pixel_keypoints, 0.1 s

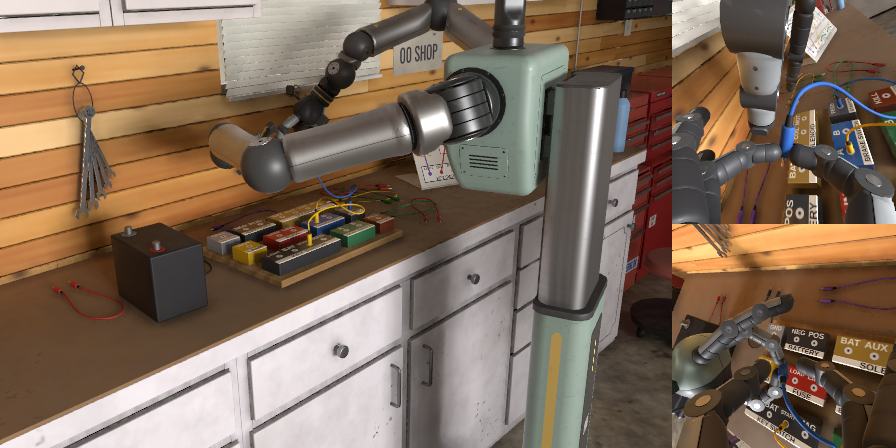R -140 -205 1731, -65 74 19, 36 8 93, 23, tips 0 -22 145, 23 101 131, 0 19 147, -23 100 131. L -153 -162 1733, 40 0 92, 70 64 -31, 5, tips 0 13 129, 23 -77 146, 0 -10 131, -23 -77 146. Base. Camera 658, -2 -94 -33

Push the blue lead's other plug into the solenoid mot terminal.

R477336498443387500449390496t500501500i500502498m500500500r500503497 L416398500442408501438401499t500495498i500500500m500508496r500500500 B500500500
